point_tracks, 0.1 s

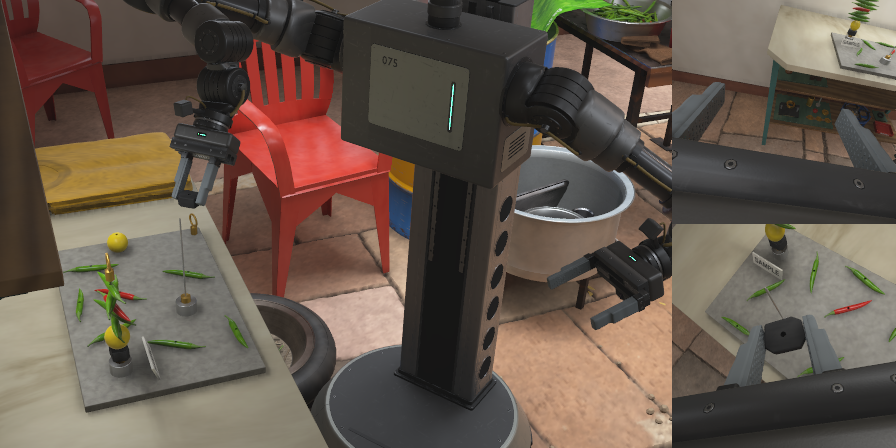R -258 -50 1658, -27 95 -15, -93 -21 31, 37. L 372 118 1454, -89 42 -16, -36 -45 82, 110. Camera 1040, 2 -86 -52
0: (208.5, 130.8, 1.676)
1: (203.1, 197.8, 1.649)
2: (174.7, 191.3, 1.667)
10: (640.7, 265.9, 1.474)
11: (552.4, 278.2, 1.508)
12: (600.2, 321.6, 1.401)

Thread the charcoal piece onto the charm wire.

0: (217.7, 128.1, 1.653)
1: (207.2, 195.3, 1.627)
2: (182.6, 188.4, 1.646)
10: (640.3, 265.6, 1.474)
11: (552.0, 278.0, 1.508)
12: (599.8, 321.3, 1.401)
